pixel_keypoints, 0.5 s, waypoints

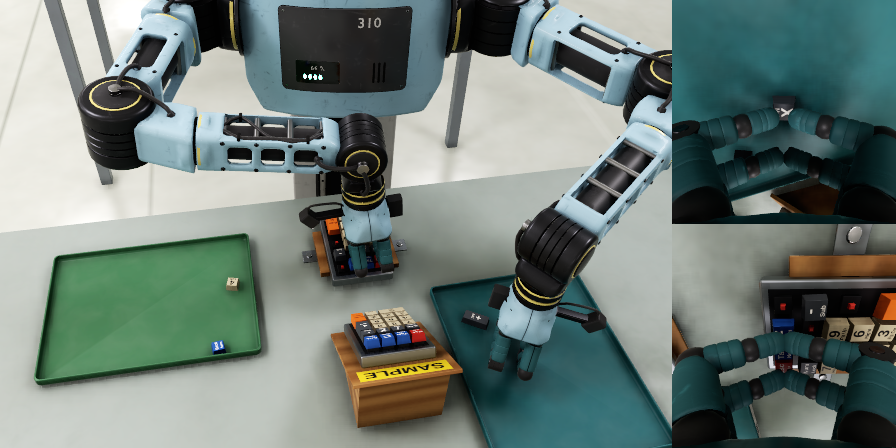R 49 57 1023, 8 70 71, -17 -69 70, 0, tips 19 -6 109, 19 6 109, -19 6 109, -19 -6 109. L 236 178 928, -7 70 71, -31 66 -68, 6, tips 19 11 109, 19 -11 109, -19 -8 107, -19 7 107. Base. Camera 781, 0 -72 -70

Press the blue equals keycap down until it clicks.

R527472504t500511490i500483484m500482484r500518484 L666549509644644509645627505t500496498i500508496m500503499r500497499 B500500500
